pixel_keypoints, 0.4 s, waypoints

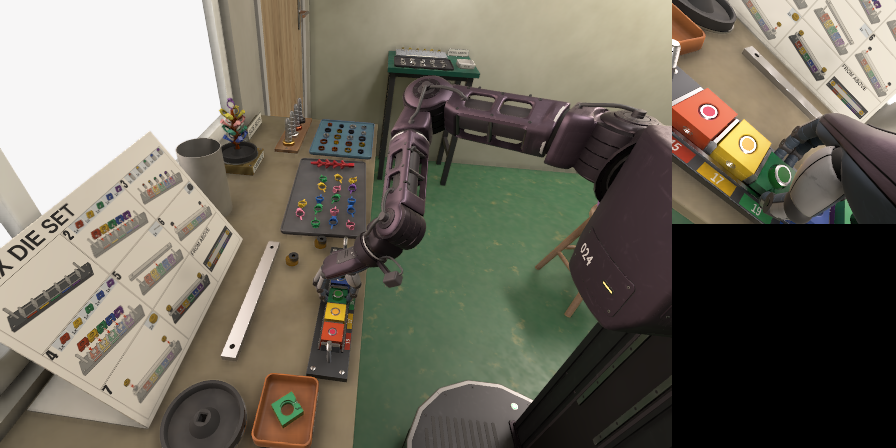R 3 139 686, -3 78 63, -99 -10 7, 32, tips 13 17 104, 20 61 105, 6 61 105, -9 36 47, -18 35 42. Camera 568, 3 -78 -63

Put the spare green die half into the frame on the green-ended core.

R503540503510608503492605502t501512498i499494499m500494498r500500500l501499500
